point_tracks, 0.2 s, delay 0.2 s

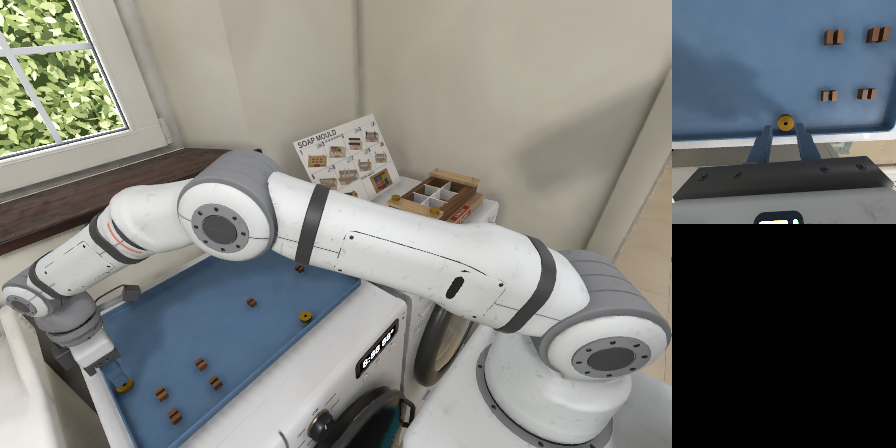R -416 281 578, 8 84 54, 76 30 -58, 33. Base. Camera 1424, -7 -84 -54
0: (81.2, 330.5, 0.513)
1: (110.1, 363.6, 0.593)
2: (119.8, 379.9, 0.562)
base: (0.000, 0.000, 0.000)

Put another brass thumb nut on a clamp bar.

0: (85.9, 337.6, 0.519)
1: (114.0, 369.3, 0.599)
2: (123.7, 385.8, 0.569)
